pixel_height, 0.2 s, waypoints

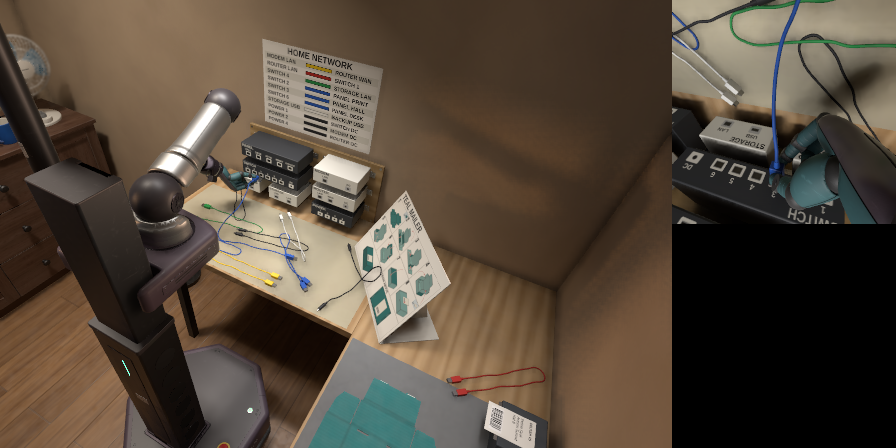R -252 861 1264, 90 2 43, -1 100 -1, 0, tips 16 35 124, 17 56 126, 7 45 63, -10 43 56, -22 42 51. Base. Camera 997, 6 64 76, 100 -9 0

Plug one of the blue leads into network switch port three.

R253178136497498506499t504525489i505474487m500500500r500500501l500500500 B500500500
